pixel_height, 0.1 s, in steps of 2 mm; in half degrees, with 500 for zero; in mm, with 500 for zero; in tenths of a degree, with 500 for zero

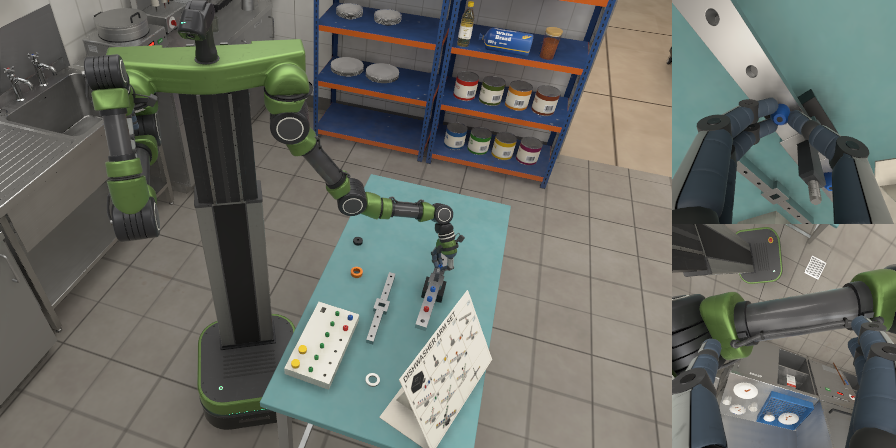R -503 792 1166, 0 100 0, 17 0 -98, 126, tips 0 -75 146, 12 74 147, -12 74 147. L 449 1503 1410, -1 100 7, 50 6 -86, 9, tips 0 12 144, 12 -15 147, -12 -13 147. Base. Camera 2451, 2 68 74, 100 -3 0

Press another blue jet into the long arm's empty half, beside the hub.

R131139829 L440265475500500500498t500501500i500499500m500499500 B500500500
